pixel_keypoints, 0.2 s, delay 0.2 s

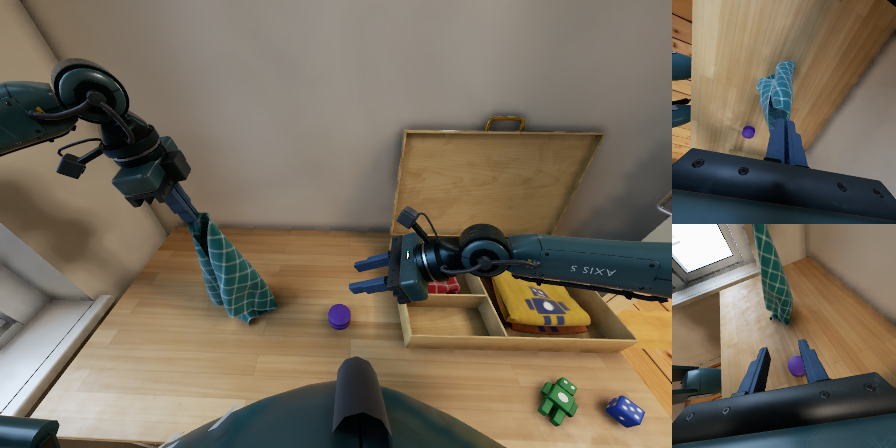R 44 98 466, -79 30 53, 24 -64 73, 40. L -265 -19 450, 12 66 74, -13 -73 67, 2. Base. Head 4 42. Camera 1320, 0 -74 -67

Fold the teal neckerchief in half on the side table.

R585556500 L332406653368474626365488622 B500500500 E500500
